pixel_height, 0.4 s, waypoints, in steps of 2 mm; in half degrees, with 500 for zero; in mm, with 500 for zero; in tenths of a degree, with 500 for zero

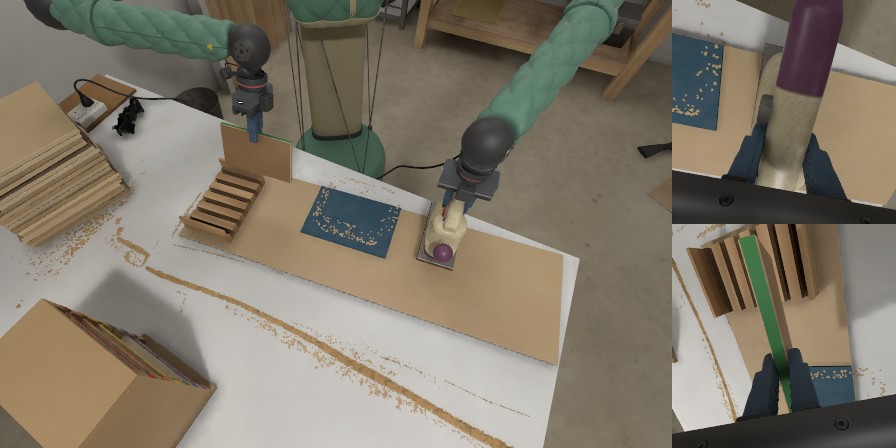R -222 639 623, -12 94 -32, 33 34 88, 11. L 259 680 433, 0 100 0, 94 0 -35, 34. Base. Camera 1669, -3 87 49, 100 3 0

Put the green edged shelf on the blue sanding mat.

R308155487446500520489 L455202497500500500490 B500500500
